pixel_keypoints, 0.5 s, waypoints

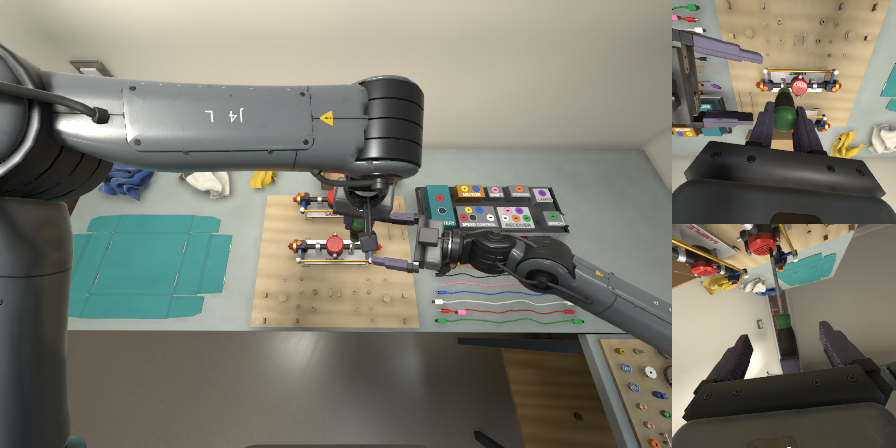R 101 33 546, -92 -9 37, -25 88 -40, 94. L 45 -2 505, 0 40 92, -98 -16 7, 28. Base. Head 0 66. Camera 764, 0 -41 -91

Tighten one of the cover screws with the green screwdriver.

R582538469550507568531568579 L511429553503476539513479543 B500500500
